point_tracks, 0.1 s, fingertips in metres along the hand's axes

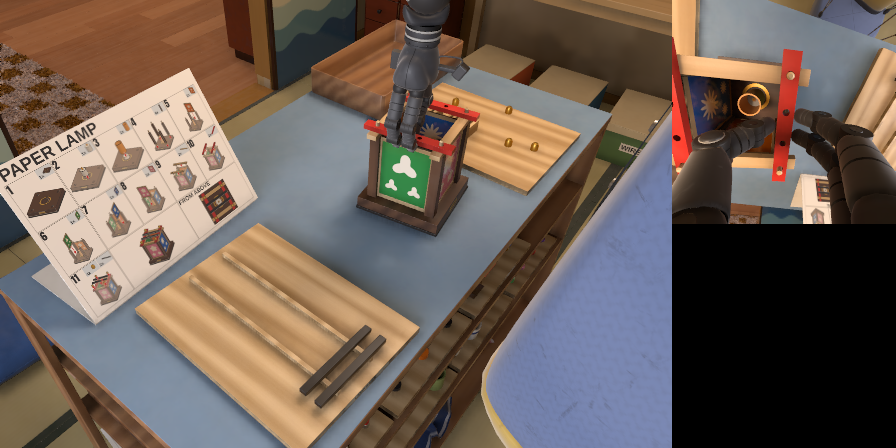R 137 -168 1059, -4 77 64, -46 56 -69, 22, tips 0 -23 176, 15 22 178, -15 21 178. Base. Camera 797, 0 -74 -68
0: (416.5, 73.0, 0.982)
1: (412.5, 128.3, 1.073)
2: (404.0, 138.3, 1.044)
3 thumb: (0.000, -0.023, 0.176)
4 index: (0.015, 0.022, 0.178)
5 middle: (-0.015, 0.021, 0.178)
base: (0.000, 0.000, 0.000)

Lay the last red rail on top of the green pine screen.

0: (416.6, 72.8, 0.982)
1: (412.9, 127.6, 1.074)
2: (403.7, 138.6, 1.043)
3 thumb: (0.000, -0.025, 0.176)
4 index: (0.015, 0.024, 0.178)
5 middle: (-0.015, 0.024, 0.178)
